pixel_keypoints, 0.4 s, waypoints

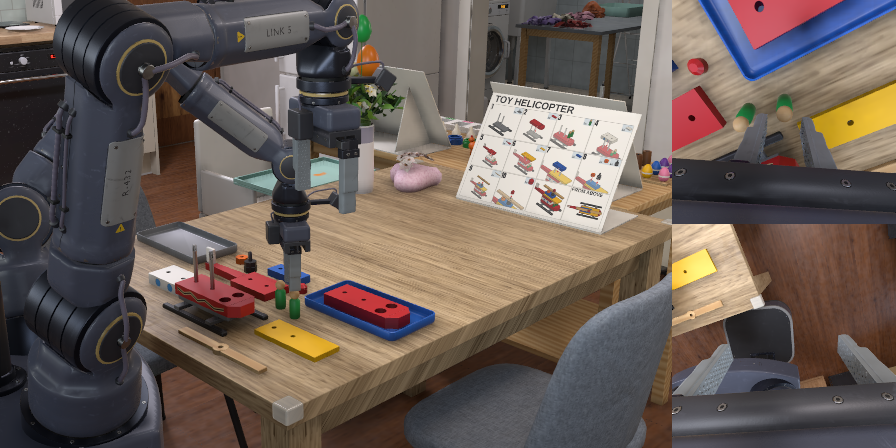R -16 -42 1172, 0 95 32, 50 28 -82, 110. L -80 102 1623, 0 95 32, 24 32 -92, 34. Base. Camera 693, 0 -95 -32

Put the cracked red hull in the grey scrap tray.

R487317500464433500512470500 L432449489428558477439530501 B500500500
